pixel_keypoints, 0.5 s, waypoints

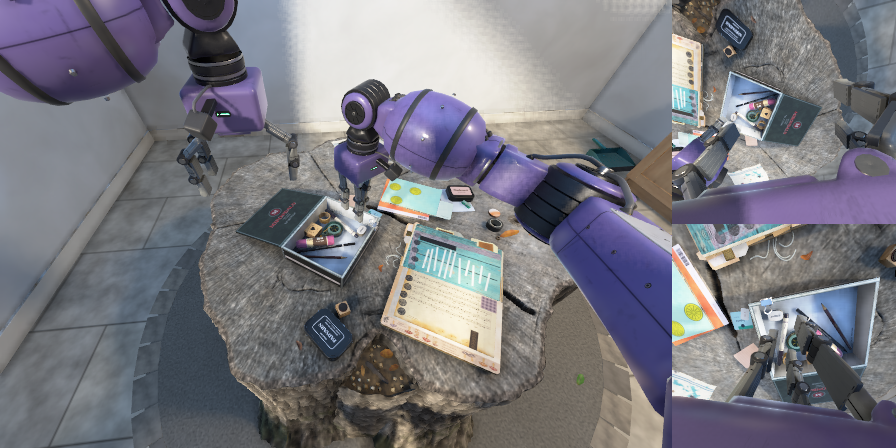R 52 -46 647, 0 67 75, -80 45 -40, 20. L -144 -76 450, 0 66 75, -99 7 -7, 128. Head -6 49. Camera 1122, 0 -66 -75

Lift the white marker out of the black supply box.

R519439601523486585511494593 L396331499373437500459429499 E500500
